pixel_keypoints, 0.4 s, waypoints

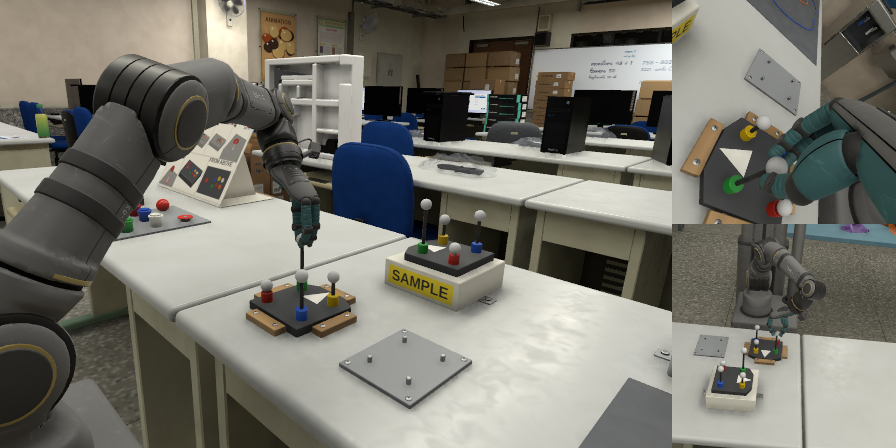R -51 22 724, -2 96 28, 47 26 -85, 13, tips 11 25 104, 17 51 105, 3 51 105. Base. Camera 326, 2 -96 -28

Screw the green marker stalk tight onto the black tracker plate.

R467407501462514506472526493t501494500i500507500m500507500 B500500500
